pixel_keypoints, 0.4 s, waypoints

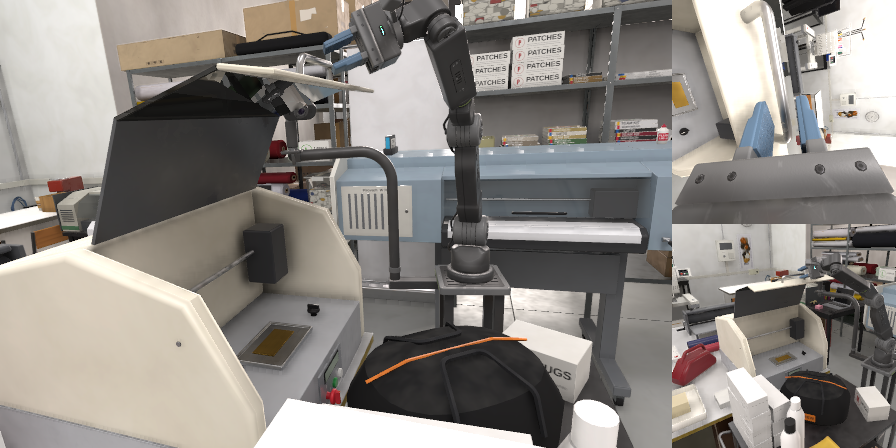R -2 -293 703, -91 42 -2, -41 -90 -11, 27. Camera 461, -6 -97 -25

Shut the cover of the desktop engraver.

R550216497
